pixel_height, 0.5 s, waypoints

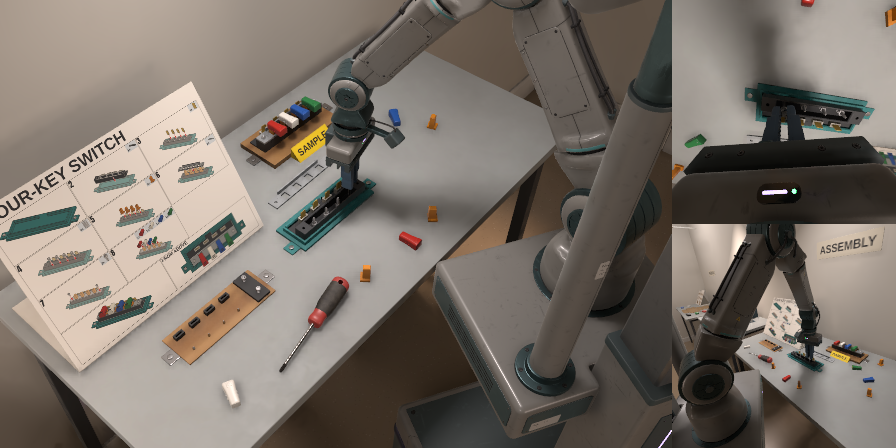R 32 1015 1022, 0 100 0, -44 0 -90, 9. Base. Camera 1076, 0 75 67, 100 -1 0

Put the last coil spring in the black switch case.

R349183048500500500497 B500500500
